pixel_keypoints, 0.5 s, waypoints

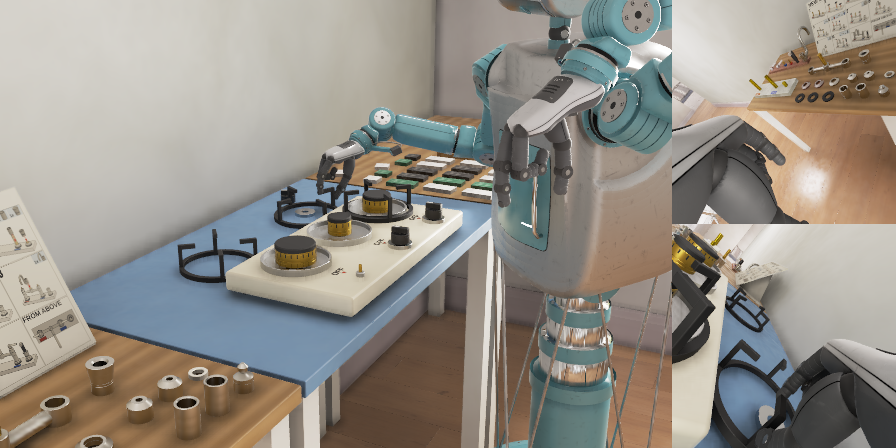R -19 -79 1979, -31 95 9, -76 -19 -62, 21, tips 15 21 124, 16 69 125, 7 44 65. L 235 -41 979, 2 95 33, 87 -17 45, 48, tips 15 -3 124, 15 -90 126, 6 -43 74. Base. Camera 628, -2 -95 -33

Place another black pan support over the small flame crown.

R500329472490405466483401468t501515497i502485496m500501497 L700298500717441501671455499t500500500i500500500m500500500 B500500500
